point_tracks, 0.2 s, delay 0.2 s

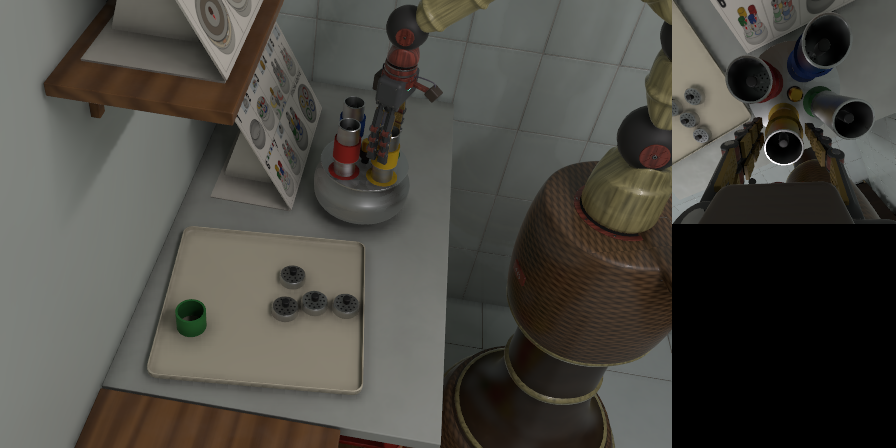R 108 -171 1573, -10 71 70, 50 -57 65, 67. Camera 1168, 9 -72 -69
0: (394.2, 96.2, 1.490)
1: (376.0, 153.3, 1.544)
2: (394.7, 133.0, 1.602)

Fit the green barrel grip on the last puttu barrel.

0: (395.8, 86.7, 1.474)
1: (377.3, 144.6, 1.529)
2: (396.2, 124.4, 1.586)
